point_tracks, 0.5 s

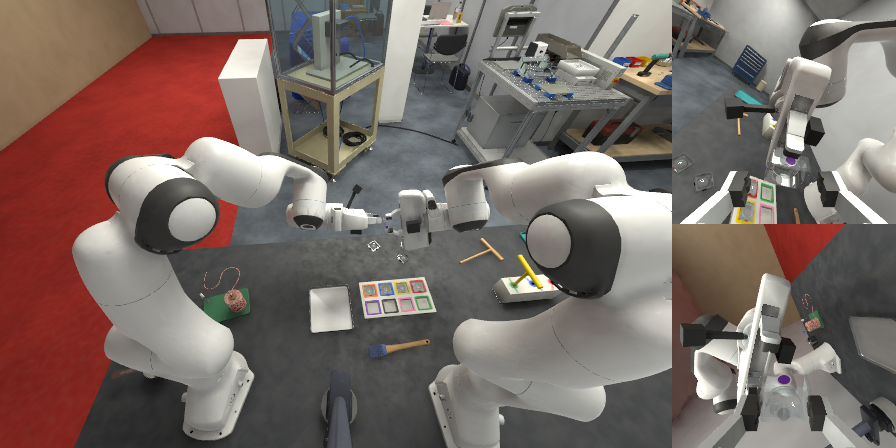R 177 -1 831, -98 15 15, 20 89 42, 39. L 130 -18 833, 100 4 -3, -4 17 -98, 56. Camera 1730, 0 -65 -76
0: (427.9, 217.3, 0.813)
1: (388.6, 214.7, 0.819)
2: (390.6, 230.8, 0.843)
10: (338.1, 216.0, 0.837)
11: (376.5, 219.4, 0.795)
12: (373.8, 215.8, 0.870)

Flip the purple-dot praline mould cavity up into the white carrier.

0: (423.2, 228.0, 0.797)
1: (387.0, 242.0, 0.834)
2: (389.9, 246.4, 0.842)
10: (333.2, 215.8, 0.837)
11: (371.5, 214.6, 0.796)
12: (368.9, 219.8, 0.870)
